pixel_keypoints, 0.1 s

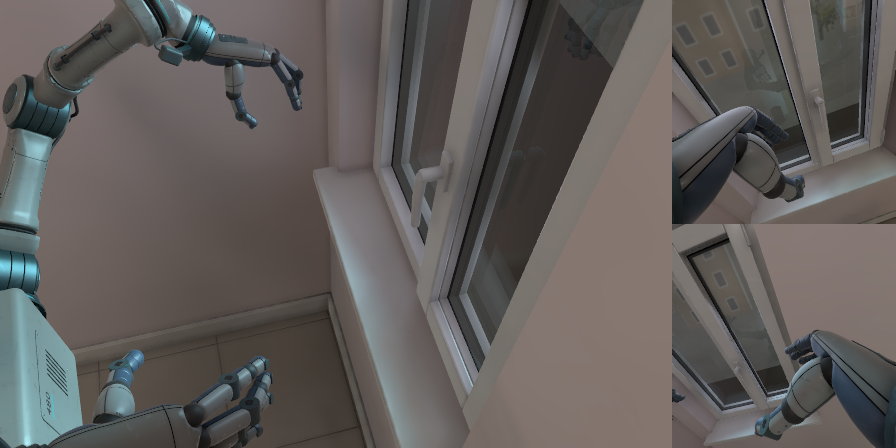R -119 121 521, 16 -35 92, 99 4 -16, 93, tips 15 -10 122, 21 103 119, 4 105 123, -13 105 119, -28 101 98. L -94 -172 931, 31 78 55, -92 39 -3, 58, tips 15 -11 122, 21 -82 123, 4 -86 123, -12 -85 120, -28 -87 105. Camera 1972, 0 -60 -80

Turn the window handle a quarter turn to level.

R292859500 L414241552429362534470332530t500490499i500505500m500503499r500500500l500501500
